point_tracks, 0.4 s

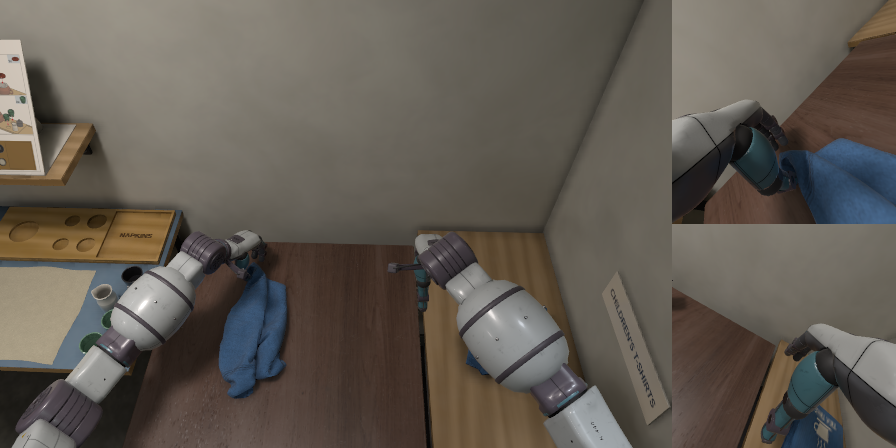R 201 124 1189, 2 66 75, 11 -75 65, 119, tips 21 -14 152, 30 130 154, 6 130 155. L -237 118 1461, 6 59 81, -41 75 -51, 50, tips 22 -22 153, 30 -93 155, 5 -93 154. Base. Camera 1218, -2 -66 -75
0: (428.2, 244.3, 1.098)
1: (422.0, 302.3, 1.144)
2: (422.0, 253.0, 1.234)
3: (0.021, -0.014, 0.152)
4: (0.030, 0.130, 0.154)
5: (0.006, 0.130, 0.155)
10: (243.1, 241.0, 1.363)
11: (245.4, 274.5, 1.442)
12: (257.7, 254.8, 1.479)
13: (0.022, -0.022, 0.153)
14: (0.030, -0.093, 0.155)
15: (0.005, -0.093, 0.154)
base: (0.000, 0.000, 0.000)

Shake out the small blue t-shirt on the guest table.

0: (428.2, 244.3, 1.098)
1: (422.0, 302.3, 1.143)
2: (422.0, 253.0, 1.234)
10: (233.8, 228.9, 1.324)
11: (235.4, 264.1, 1.402)
12: (250.8, 245.5, 1.436)
14: (0.029, -0.093, 0.155)
